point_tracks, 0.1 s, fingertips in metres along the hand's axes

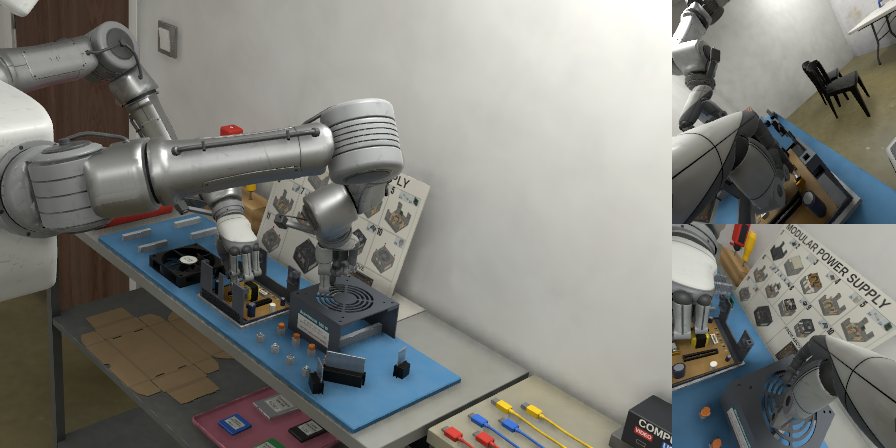R -12 118 1735, -9 91 41, 32 -36 88, 9, tips 17 33 123, 18 69 123, 7 47 80, -11 43 71. L -197 130 1815, 4 99 16, -45 -12 88, 0, tips 22 -47 87, 19 -49 133, 6 -47 80, -11 -44 72. Base. Camera 922, 9 -91 -41
0: (334.2, 227.8, 1.686)
1: (326.3, 288.4, 1.723)
2: (331.1, 282.0, 1.748)
3 thumb: (0.017, 0.033, 0.123)
4 index: (0.018, 0.069, 0.123)
5 middle: (0.007, 0.047, 0.080)
6 ring: (-0.011, 0.043, 0.071)
10: (232.0, 228.8, 1.796)
11: (234.0, 287.4, 1.824)
12: (237.6, 289.3, 1.806)
13 thumb: (0.022, -0.047, 0.087)
14 index: (0.019, -0.049, 0.133)
15 middle: (0.006, -0.047, 0.080)
16 ring: (-0.011, -0.044, 0.072)
base: (0.000, 0.000, 0.000)

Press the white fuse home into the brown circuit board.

0: (334.3, 227.9, 1.686)
1: (326.4, 288.4, 1.723)
2: (331.2, 282.1, 1.748)
3 thumb: (0.017, 0.033, 0.122)
4 index: (0.018, 0.068, 0.124)
5 middle: (0.007, 0.047, 0.081)
10: (232.0, 230.9, 1.798)
11: (234.0, 289.5, 1.826)
12: (237.6, 291.4, 1.808)
13 thumb: (0.023, -0.049, 0.087)
14 index: (0.019, -0.051, 0.134)
15 middle: (0.007, -0.047, 0.081)
